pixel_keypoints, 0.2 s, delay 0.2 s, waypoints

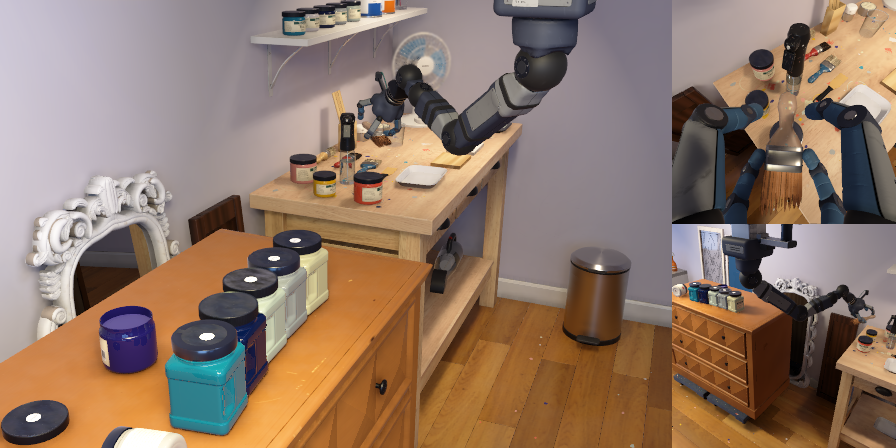R 113 -299 2274, -34 39 86, 84 53 9, 72, tips 0 -43 146, 43 0 147, 0 45 147, -45 0 147. Base. Camera 775, 0 -94 -35

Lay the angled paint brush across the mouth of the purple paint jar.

R540290479512315478533334479t500499500i501500500m498495499r505501499 B500500500
